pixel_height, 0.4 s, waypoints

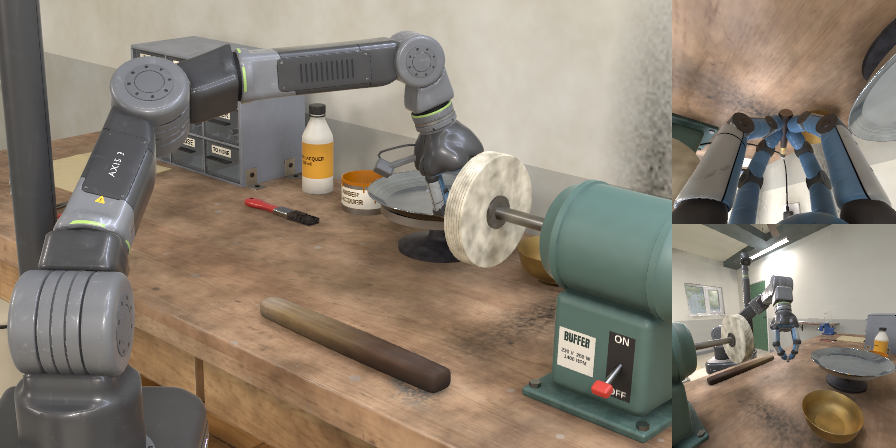R 196 507 1539, 36 93 4, 70 -30 65, 8, tips 0 -12 145, 13 3 144, 3 12 145, -9 -4 145. Camera 632, 0 32 95, 100 0 0

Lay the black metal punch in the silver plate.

R453172165529477499492t501514492i482486488m486480487r518516487
